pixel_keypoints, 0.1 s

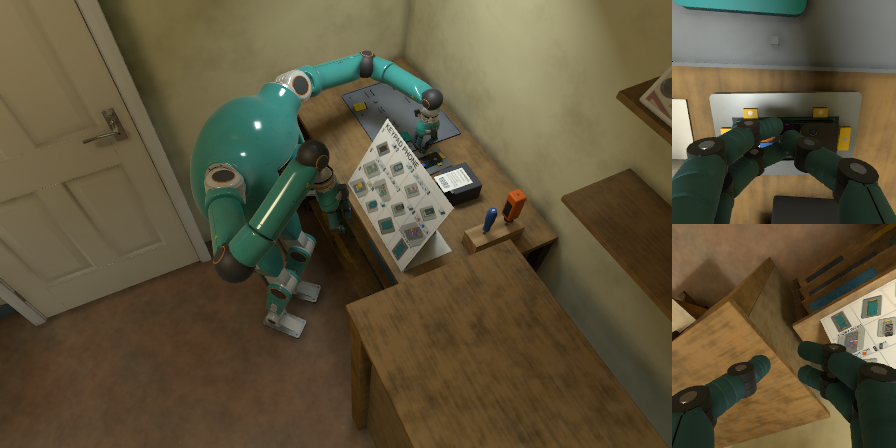R 15 -4 1276, 28 61 74, 13 -79 60, 22, tips 0 -20 145, 12 19 146, -12 19 147. L 329 -284 1890, 2 57 82, 92 -33 21, 0, tips 0 6 145, 12 -9 147, -12 -5 146. Base. Camera 2275, -3 -58 -82

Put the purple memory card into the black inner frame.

R491449500504508498506485502t500500500i500499500m500500500 L594358497593391499586396496t500497499i500504498m500501500
